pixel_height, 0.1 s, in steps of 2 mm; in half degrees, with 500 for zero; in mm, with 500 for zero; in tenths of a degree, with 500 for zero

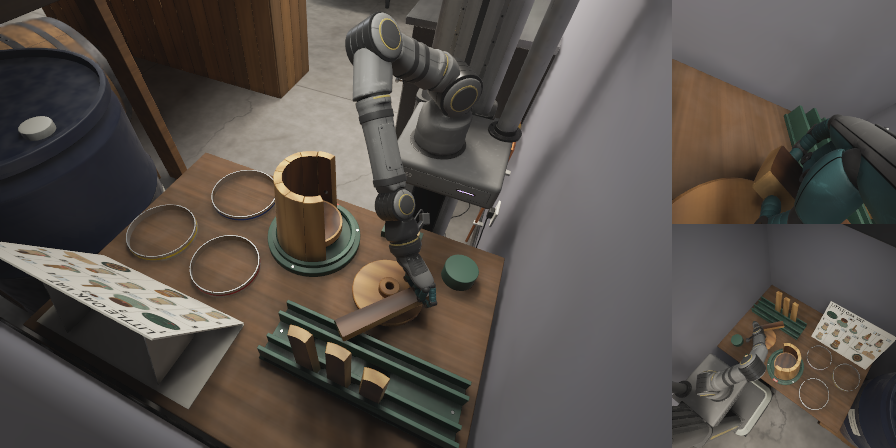R 191 715 374, 4 99 -9, 42 -10 -90, 21, tips 14 16 91, 14 63 92, 5 37 54. Base. Camera 1557, 1 78 63, 100 -2 0

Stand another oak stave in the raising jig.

R417291431500500500485t500511497i502488496m500500500 B500500500
